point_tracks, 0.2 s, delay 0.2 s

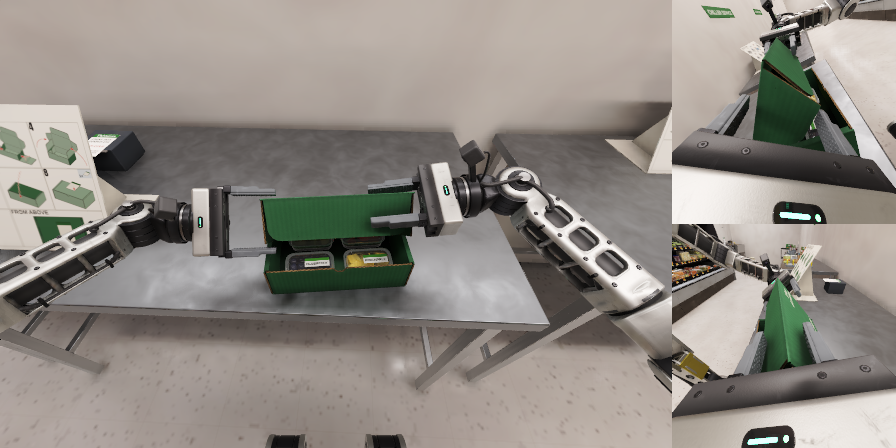R 68 -31 434, -99 9 14, -2 -89 45, 52. L -118 -5 462, 99 -2 16, 2 100 -1, 92. Base. Head 0 48. Camera 480, 0 -67 -74
0: (450.9, 196.7, 0.418)
1: (377.6, 223.6, 0.418)
2: (373.6, 186.6, 0.450)
10: (195.8, 221.7, 0.443)
11: (268.9, 251.9, 0.462)
12: (267.8, 189.0, 0.463)
base: (0.000, 0.000, 0.000)
head: (-0.001, 0.839)

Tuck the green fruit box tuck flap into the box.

0: (450.7, 197.0, 0.418)
1: (377.4, 223.2, 0.420)
2: (373.6, 187.7, 0.450)
10: (183.8, 220.9, 0.448)
11: (254.6, 253.6, 0.458)
12: (257.7, 193.2, 0.483)
